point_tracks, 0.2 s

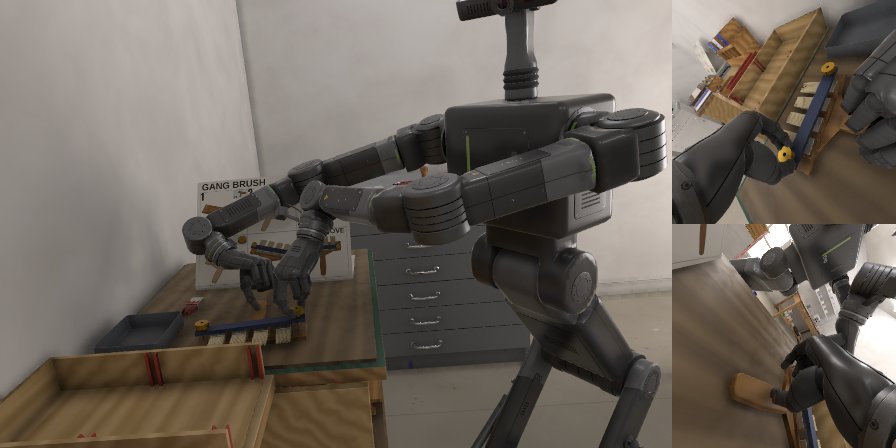R -156 173 1095, 32 93 -18, 90 -36 -24, 19, tips 15 23 124, 15 71 125, 6 43 74, -10 40 66, -22 39 60. L -83 167 991, 10 96 25, 58 -26 77, 17, tips 15 -30 124, 23 -60 125, 6 -64 125, -10 -43 56, -22 -42 51. Base. Camera 473, -10 -96 -25
0: (249.2, 249.8, 1.117)
1: (257.3, 303.2, 1.100)
2: (272.6, 297.5, 1.091)
3: (0.015, 0.023, 0.124)
4: (0.015, 0.071, 0.125)
5: (0.006, 0.043, 0.074)
6: (-0.010, 0.040, 0.066)
7: (-0.022, 0.039, 0.060)
10: (286.7, 249.1, 0.962)
11: (299.7, 302.1, 1.006)
12: (287.9, 309.2, 0.977)
13: (0.015, -0.030, 0.124)
14: (0.023, -0.060, 0.125)
15: (0.006, -0.064, 0.125)
16: (-0.010, -0.043, 0.056)
17: (-0.022, -0.042, 0.051)
base: (0.000, 0.000, 0.000)

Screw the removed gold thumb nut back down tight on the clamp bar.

0: (249.5, 252.4, 1.118)
1: (255.3, 306.5, 1.105)
2: (275.8, 298.9, 1.091)
3: (0.020, 0.009, 0.125)
6: (-0.010, 0.041, 0.066)
7: (-0.021, 0.039, 0.060)
10: (288.4, 250.4, 0.961)
11: (299.1, 304.8, 0.999)
12: (292.2, 309.0, 0.982)
13: (0.017, -0.048, 0.118)
14: (0.022, -0.055, 0.123)
15: (0.006, -0.054, 0.121)
16: (-0.011, -0.043, 0.056)
